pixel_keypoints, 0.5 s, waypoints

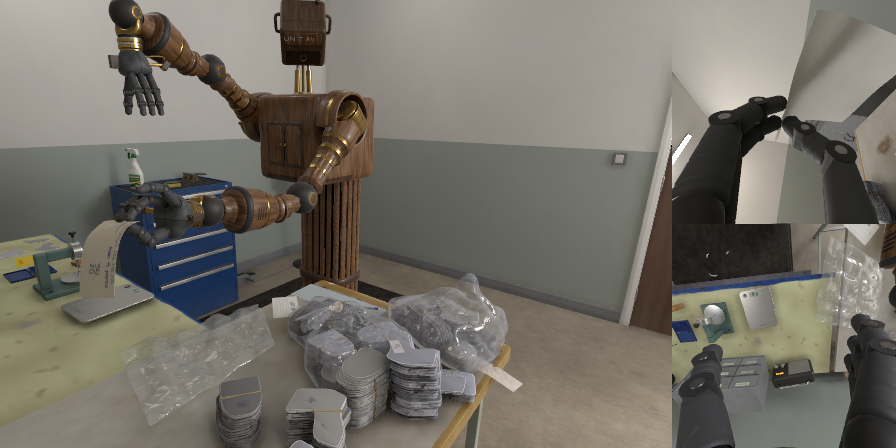R -533 -312 1057, 0 96 29, 75 19 -63, 126, tips 0 -75 145, 23 74 147, 0 74 147, -23 74 147. L -362 -2 696, -25 12 -96, -7 99 14, 0, tips 0 7 145, 23 -6 146, 0 -10 147, -23 -61 147. Camera 547, 1 -96 -26

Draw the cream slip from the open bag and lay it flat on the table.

R297257500 L309463438259495435257477431t500496498i500500500m500504499r500500500
